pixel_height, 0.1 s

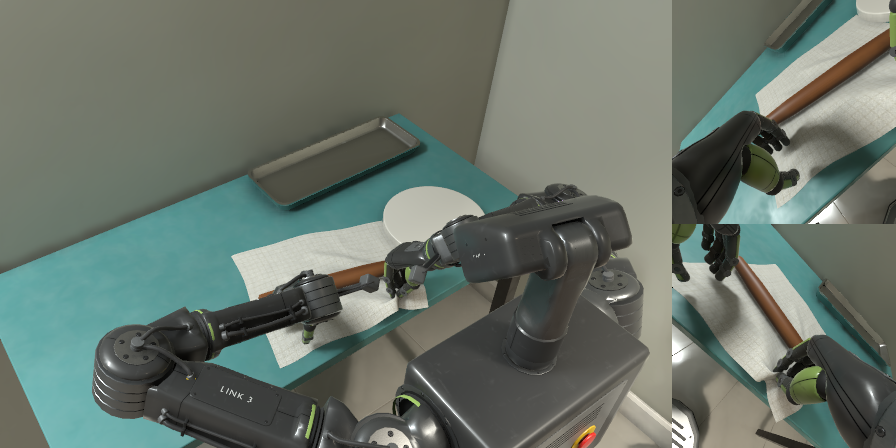R 156 939 841, 3 100 -3, -73 4 68, 0, tips 18 51 120, 25 59 126, 4 50 123, -12 49 122, -28 51 109. L -36 939 755, 0 100 1, 41 1 -91, 36, tips 15 -21 125, 21 -72 126, 4 -72 125, -13 -73 121, -27 -75 109. Base. Camera 974, 2 67 74, 100 -3 0

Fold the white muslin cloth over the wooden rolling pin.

R401292035t502523486i495476489m501494497r500500500l500500500 L299329023500500500501t500500500i500500500m500500500r500500500l500501500 B500500500
